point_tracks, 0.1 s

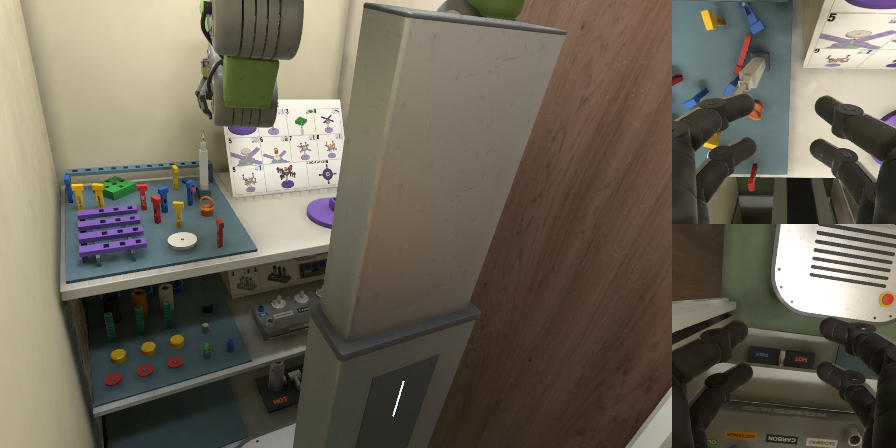R 71 247 1220, -3 94 33, -79 18 -59, 50, tips 18 -33 147, 18 33 147, -18 33 147, -18 -33 147. L -320 -309 1186, -13 86 49, 88 -13 46, 42, tips 18 29 146, 18 -29 147, -18 -29 147, -18 29 147. Base. Camera 1469, 13 -86 -49
0: (362.0, 271.9, 1.181)
1: (369.0, 306.6, 1.241)
2: (350.5, 314.0, 1.199)
3: (0.018, -0.033, 0.147)
4: (0.018, 0.033, 0.147)
5: (-0.018, 0.033, 0.147)
6: (-0.018, -0.033, 0.147)
10: (218.9, 65.6, 1.127)
11: (230.1, 110.9, 1.200)
12: (207.7, 111.1, 1.172)
13: (0.018, 0.029, 0.146)
14: (0.018, -0.029, 0.147)
15: (-0.018, -0.029, 0.147)
16: (-0.018, 0.029, 0.147)
base: (0.000, 0.000, 0.000)

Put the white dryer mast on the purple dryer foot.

0: (362.0, 271.9, 1.181)
1: (369.0, 306.6, 1.241)
2: (350.4, 314.0, 1.200)
6: (-0.018, -0.034, 0.147)
10: (216.8, 63.8, 1.123)
11: (228.5, 109.5, 1.195)
12: (205.8, 109.7, 1.166)
